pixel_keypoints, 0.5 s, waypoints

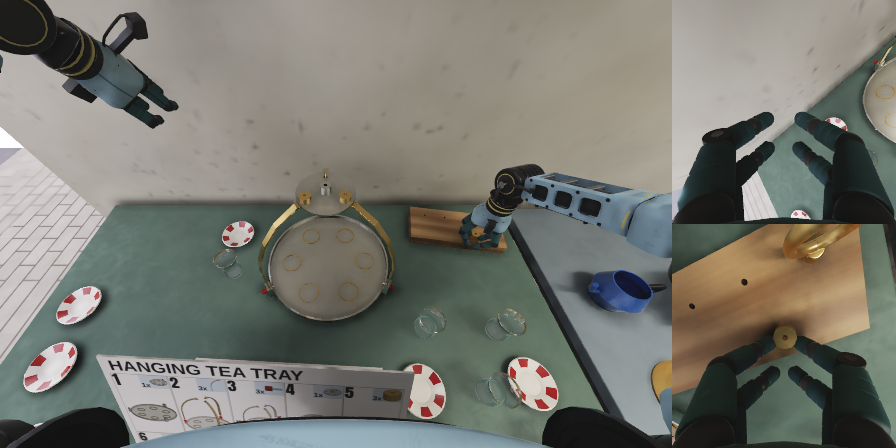R 392 44 710, 0 61 79, 87 39 -30, 17, tips 19 -15 131, 19 18 131, -19 12 129, -19 -12 129. L -327 -218 454, 0 -4 100, 71 71 3, 21, tips 19 18 131, 19 -18 131, -19 -18 131, -19 18 131. Base. Head 0 52. Camera 635, 0 -61 -79

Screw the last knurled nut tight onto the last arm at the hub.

R666462445638505450647510456t500503499i500495498m500501500r500499500 L257261500330334500312306500t500500500i500499500m500499500r500500500 B500500500
